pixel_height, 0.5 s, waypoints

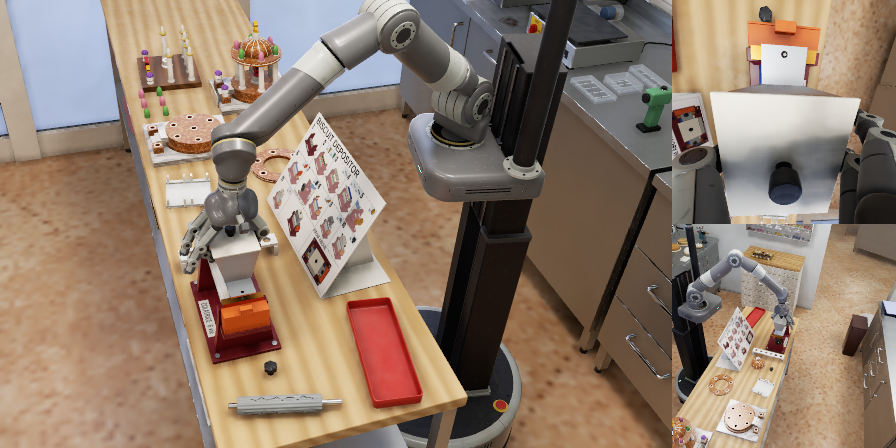R -177 1128 1255, -6 100 -2, -94 -7 -34, 65, tips 0 -49 175, 30 95 176, 0 39 178, -30 94 176. Base. Camera 1333, 3 64 77, 100 -5 0

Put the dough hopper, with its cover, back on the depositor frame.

R229254194500501499486t500516498i500501499m500470492r500500500 B500500500
